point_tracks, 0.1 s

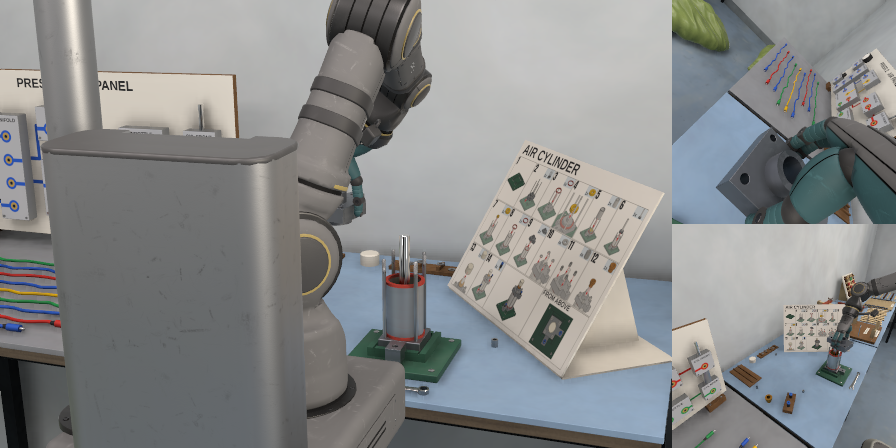R 0 -26 1448, 3 96 27, -85 -12 51, 60, tips 12 3 105, 17 75 106, 3 76 105. Base. Camera 1414, -2 -96 -27
0: (332.9, 124.5, 1.415)
1: (358.6, 208.2, 1.427)
2: (312.2, 202.2, 1.468)
3: (0.012, 0.003, 0.105)
4: (0.017, 0.075, 0.106)
5: (0.003, 0.076, 0.105)
base: (0.000, 0.000, 0.000)

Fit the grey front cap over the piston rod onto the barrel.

0: (349.5, 121.1, 1.415)
1: (366.0, 205.8, 1.424)
2: (337.0, 197.9, 1.472)
3: (0.014, 0.035, 0.101)
4: (0.017, 0.055, 0.105)
5: (0.004, 0.063, 0.104)
